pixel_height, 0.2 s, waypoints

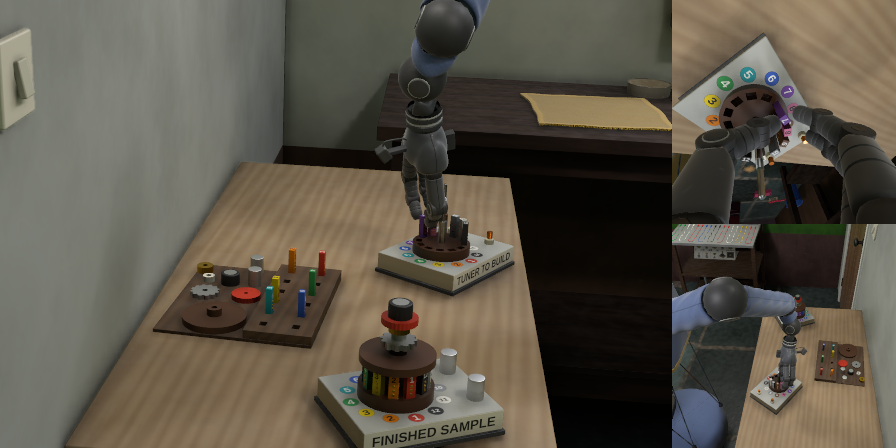R 181 618 1816, 12 95 29, -26 -25 93, 22, tips 0 -15 176, 15 20 179, -15 39 178. Base. Camera 718, 1 33 94, 100 -4 0

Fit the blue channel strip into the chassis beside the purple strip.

R417195135500510500501t500501500i500501499m500501500 B500501500
